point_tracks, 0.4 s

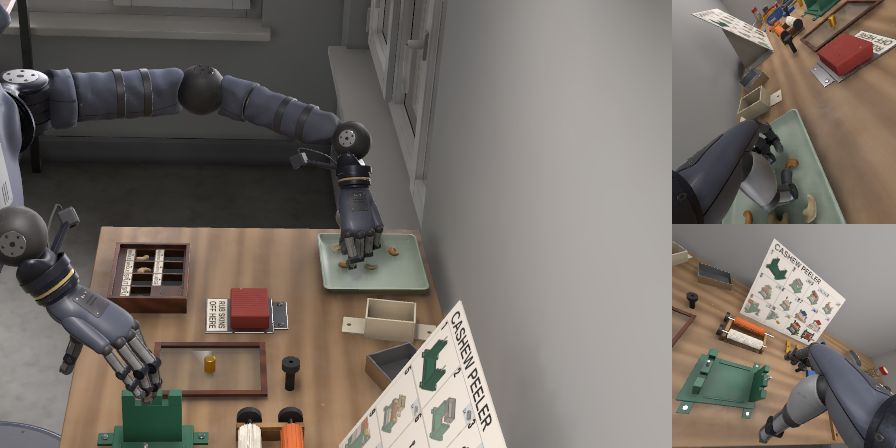R -288 192 1427, -6 86 50, 97 17 -17, 96, tips 15 -12 123, 21 106 124, 4 106 125, -13 107 122, -28 104 102. L 22 70 2061, -6 86 51, -19 -51 84, 15, tips 17 -26 106, 17 -68 108, 7 -43 74, -10 -40 66, -22 -39 60. Base. Camera 1121, 6 -86 -51
0: (105.2, 296.0, 1.366)
1: (66.6, 365.4, 1.436)
2: (152.0, 382.8, 1.417)
3: (0.015, -0.012, 0.123)
4: (0.021, 0.106, 0.124)
5: (0.004, 0.106, 0.125)
6: (-0.013, 0.107, 0.122)
7: (-0.028, 0.104, 0.102)
10: (351.5, 204.2, 2.000)
11: (345.0, 255.8, 2.076)
12: (348.8, 265.9, 2.047)
13: (0.017, -0.026, 0.106)
14: (0.017, -0.068, 0.108)
15: (0.007, -0.043, 0.074)
16: (-0.010, -0.040, 0.066)
17: (-0.022, -0.039, 0.060)
base: (0.000, 0.000, 0.000)

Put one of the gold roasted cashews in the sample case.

0: (105.0, 296.3, 1.366)
1: (66.5, 365.7, 1.436)
2: (151.9, 383.0, 1.417)
10: (350.3, 212.8, 2.009)
11: (343.8, 263.7, 2.085)
12: (347.6, 274.1, 2.055)
13: (0.017, -0.025, 0.107)
14: (0.017, -0.069, 0.108)
17: (-0.021, -0.039, 0.059)
